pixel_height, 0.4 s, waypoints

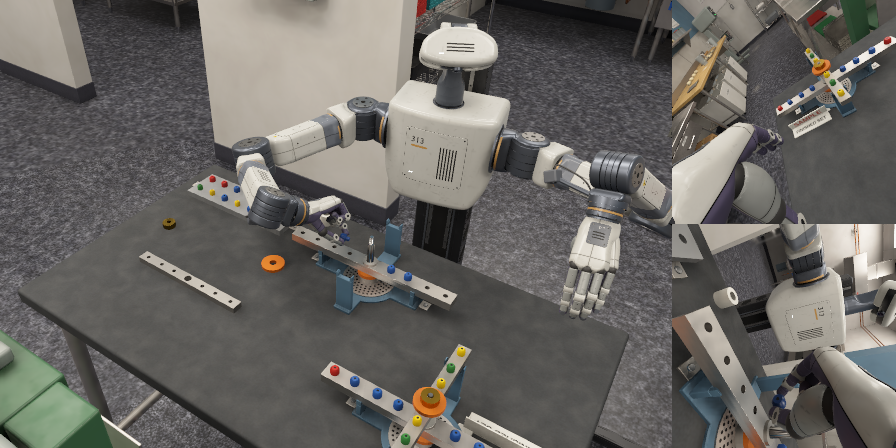R 28 865 1076, 61 79 -8, 41 -23 88, 5, tips 15 32 125, 16 60 126, 7 45 65, -10 41 58, -22 41 53. L 441 758 797, 0 100 0, 41 0 91, 96, tips 15 12 123, 21 -106 124, 4 -106 125, -13 -107 122, -28 -104 102. Base. Camera 971, 1 61 79, 100 -2 0

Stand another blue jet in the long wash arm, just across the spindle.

R342235106528525508495t501510497i501490497m500500500r500500500l501500500 L571288213 B500500500
